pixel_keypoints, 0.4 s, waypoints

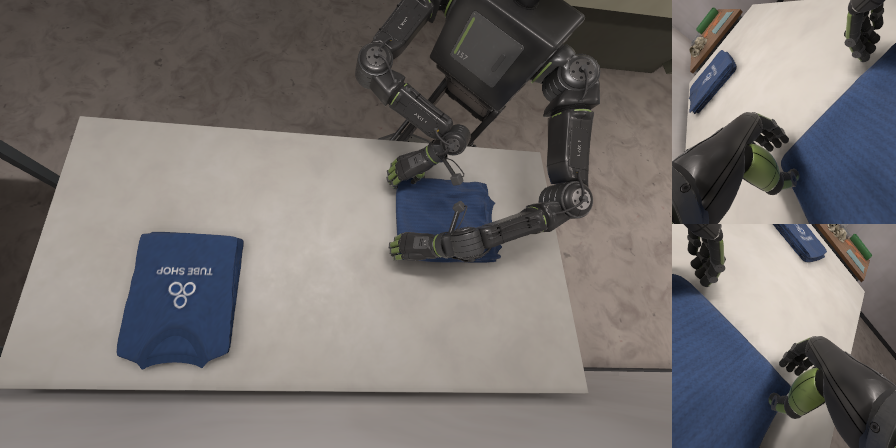R 220 -131 1004, 2 28 96, -98 20 -4, 43, tips 15 18 124, 21 76 125, 4 76 125, -12 77 122, -28 79 109. L 216 74 940, 2 33 94, 97 21 -9, 43, tips 15 -18 124, 21 -76 125, 4 -76 125, -12 -77 121, -28 -79 109. Base. Camera 1740, 10 -31 -95

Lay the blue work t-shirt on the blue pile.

R573418525575439523555446522t500500500i500500500m500500500r500500500l500500500 L577521525580542522557534522t500500500i500500500m500500500r500500500l500499500 B500500500
